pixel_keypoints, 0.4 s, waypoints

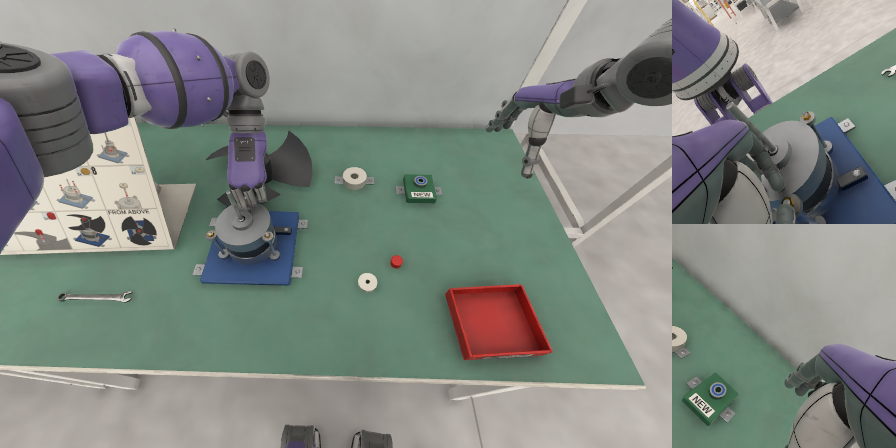R 301 -134 493, 0 57 82, -15 -81 56, 96, tips 15 -12 123, 21 106 124, 4 106 125, -13 107 122. L -172 -51 579, -4 53 85, -6 -85 53, 6, tips 18 -32 106, 18 -63 108, 6 -43 74, -10 -40 66. Base. Head 4 55. Camera 537, 0 -57 -82

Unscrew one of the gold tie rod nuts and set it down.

R714282500689420501656353500t500500500i500500500m500500500r500500500 L397398498417455497410467505t500500500i500500500m500500500r500500499
